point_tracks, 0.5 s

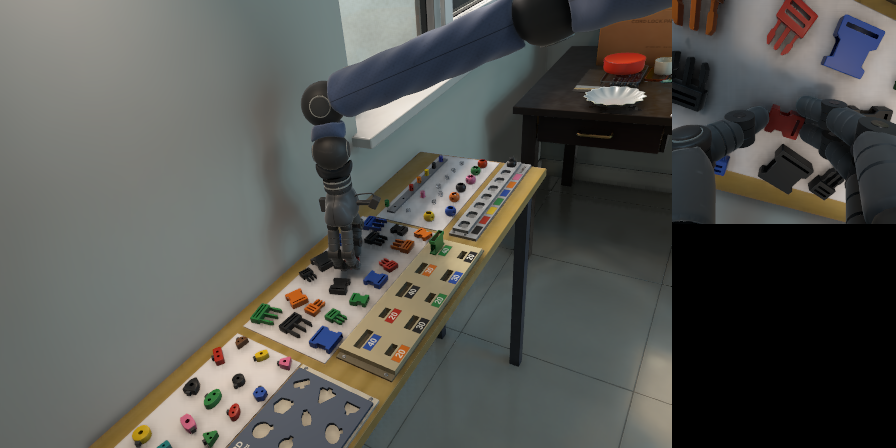R 38 73 1139, 18 84 51, -32 54 -78, 28, tips 0 -27 177, 15 21 177, -15 27 179. Base. Camera 691, -16 -84 -53
0: (342.4, 210.4, 1.078)
1: (354.5, 248.7, 1.158)
2: (348.4, 261.1, 1.120)
3: (0.000, -0.027, 0.177)
4: (0.015, 0.021, 0.177)
5: (-0.015, 0.027, 0.179)
base: (0.000, 0.000, 0.000)

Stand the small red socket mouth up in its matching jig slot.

0: (347.5, 194.4, 1.081)
1: (356.6, 239.8, 1.148)
2: (343.3, 249.0, 1.105)
3: (0.000, -0.029, 0.177)
4: (0.015, 0.026, 0.178)
5: (-0.015, 0.028, 0.178)
base: (0.000, 0.000, -0.001)
